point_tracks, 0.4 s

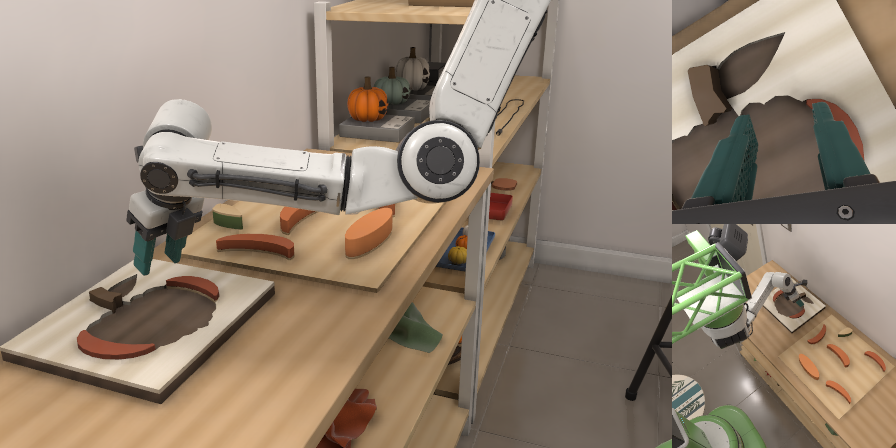R -267 50 1064, -28 74 61, 68 -30 67, 44. Base. Camera 540, -2 -92 -39
0: (167.6, 195.1, 0.991)
1: (138.5, 263.9, 1.042)
2: (174.5, 249.8, 1.085)
base: (0.000, 0.000, 0.000)

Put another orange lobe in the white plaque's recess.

0: (193.0, 161.1, 1.114)
1: (177.5, 230.0, 1.163)
2: (214.4, 221.8, 1.192)
